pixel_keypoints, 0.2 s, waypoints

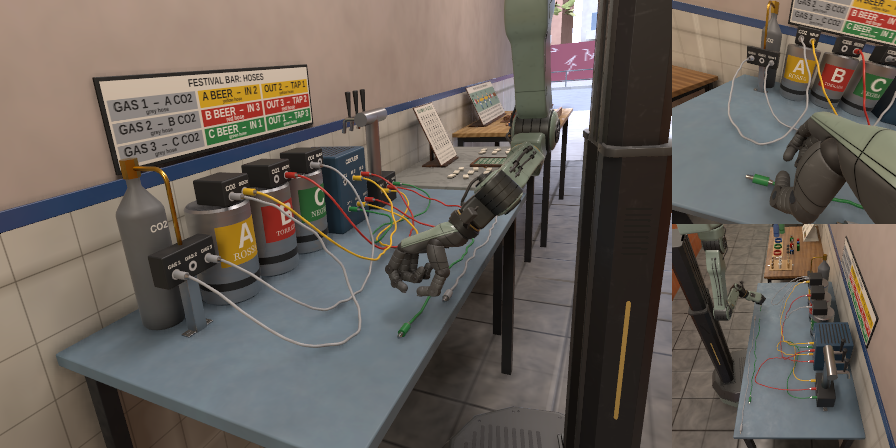R 153 144 941, -20 98 1, -79 -16 59, 8, tips 22 37 128, 23 76 131, 8 52 89, -14 48 80. Base. Camera 1309, -9 -95 -31

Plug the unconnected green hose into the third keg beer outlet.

R588534519583622512569616517t500499500i499501500m500500499r500501500 B500500499
